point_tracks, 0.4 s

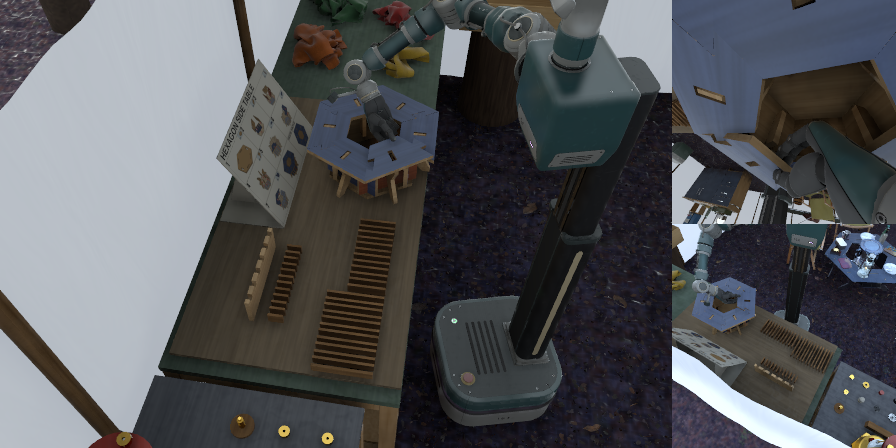R 159 -236 1749, 51 69 -51, 10 55 83, 7, tips 15 35 124, 24 57 125, 6 56 124, -10 43 56, -22 42 51. Base. Camera 2191, -4 -63 -78
0: (368.2, 114.5, 1.810)
1: (391.1, 136.6, 1.738)
2: (391.3, 142.9, 1.760)
3: (0.015, 0.035, 0.124)
4: (0.024, 0.057, 0.125)
5: (0.006, 0.056, 0.124)
6: (-0.010, 0.043, 0.056)
7: (-0.022, 0.042, 0.051)
base: (0.000, 0.000, 0.000)

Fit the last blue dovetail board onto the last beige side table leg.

0: (370.6, 117.0, 1.814)
1: (392.9, 140.4, 1.744)
2: (392.5, 145.3, 1.760)
3: (0.015, 0.051, 0.118)
4: (0.023, 0.050, 0.123)
5: (0.006, 0.049, 0.121)
7: (-0.021, 0.042, 0.051)
